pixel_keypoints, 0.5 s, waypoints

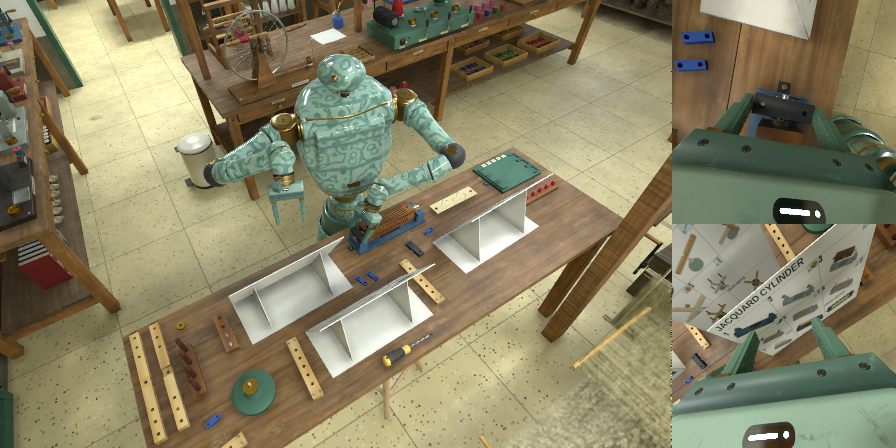R -149 -17 1280, 10 93 36, -99 13 -4, 74. L 92 35 1575, -34 78 53, -51 -62 59, 82. Base. Camera 1279, -6 -67 -74

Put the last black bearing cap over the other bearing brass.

R448438500 L534468487515491491531518485
